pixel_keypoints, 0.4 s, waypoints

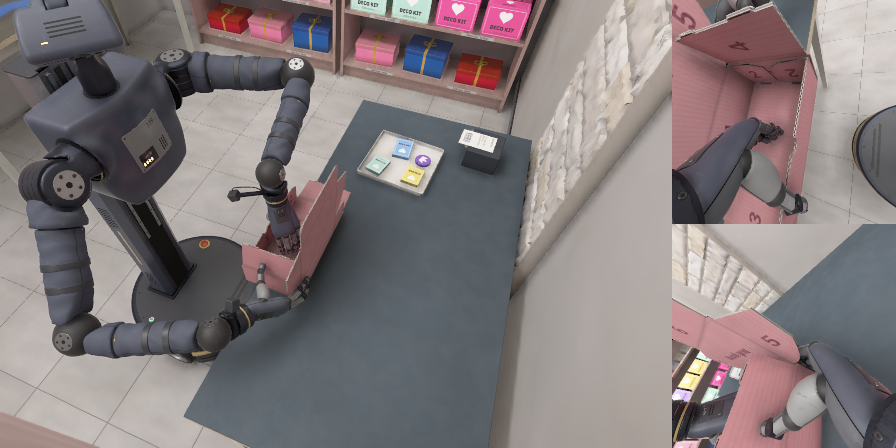R -131 126 1014, 16 -71 69, 94 32 12, 96, tips 16 -8 123, 21 106 124, 4 106 125, -12 107 122, -28 105 102. L -166 24 1167, -14 25 96, -35 -92 19, 96, tips 15 9 123, 21 -106 124, 4 -106 125, -13 -107 122, -28 -104 102. Base. Camera 987, 1 -60 -80

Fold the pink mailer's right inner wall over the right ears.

R423619511429553528468585500t500501500i500500501m500500500r500495501l500500500 L442499508435485506448540510t500499500i500500500m501489499 B500500500
